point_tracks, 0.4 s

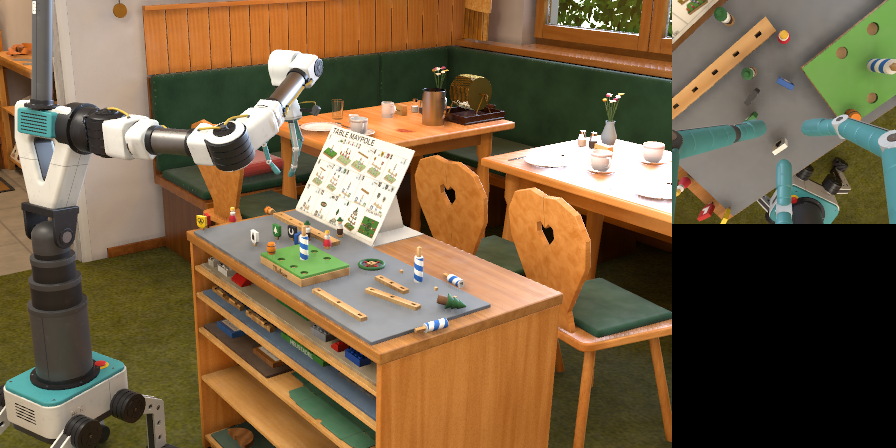R -135 -148 2392, 0 95 32, -56 26 -79, 37, tips 0 -25 199, 22 12 199, -22 13 199. Base. Camera 1628, 0 -95 -32
0: (285.4, 127.0, 2.354)
1: (292.3, 167.4, 2.415)
2: (279.8, 171.9, 2.370)
3: (0.000, -0.025, 0.199)
4: (0.022, 0.012, 0.199)
5: (-0.022, 0.013, 0.199)
base: (0.000, 0.000, 0.000)

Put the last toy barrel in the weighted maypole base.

0: (284.4, 126.4, 2.353)
1: (291.4, 166.8, 2.414)
2: (278.9, 171.3, 2.369)
4: (0.022, 0.013, 0.199)
base: (0.001, -0.001, 0.017)
